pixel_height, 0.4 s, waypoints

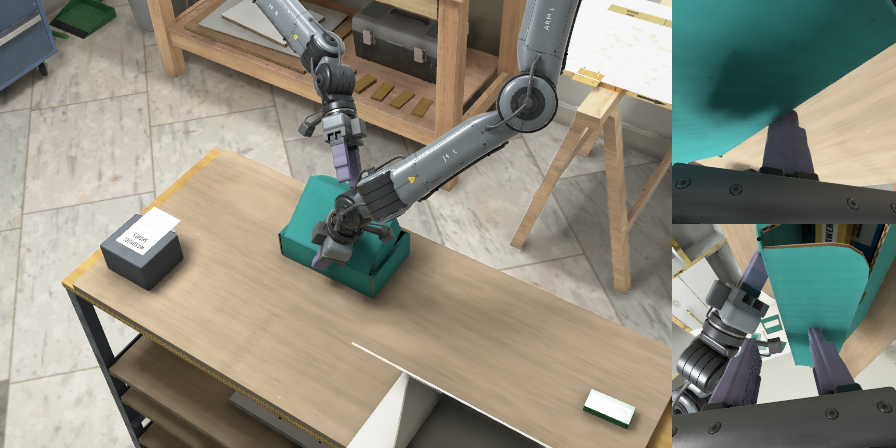R -42 1196 1278, 12 53 -84, 36 77 53, 48. L -106 1304 1152, -40 90 17, -10 14 -99, 0. Base. Camera 1380, -4 72 69, 100 6 0

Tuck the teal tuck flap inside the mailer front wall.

R347188162500500500501 L320261075500500500500
